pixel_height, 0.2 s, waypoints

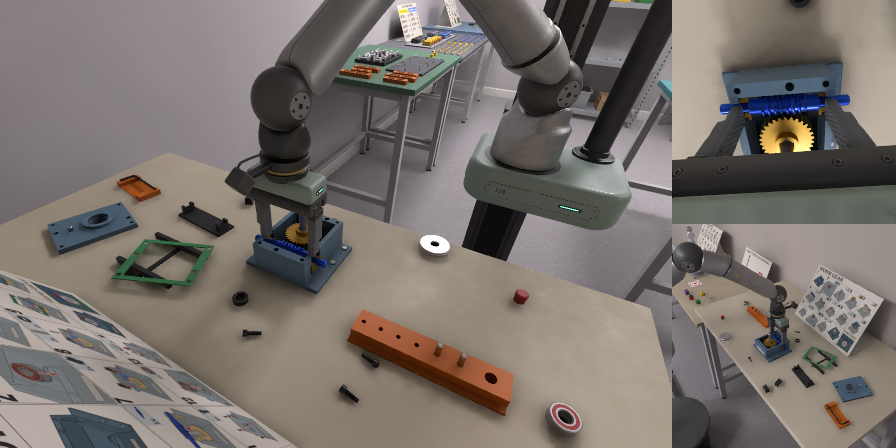R -64 358 450, 0 100 0, -88 0 47, 82. Base. Camera 421, 2 59 81, 100 -4 0

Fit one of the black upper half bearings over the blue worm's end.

R287220096500498500500 B500500500
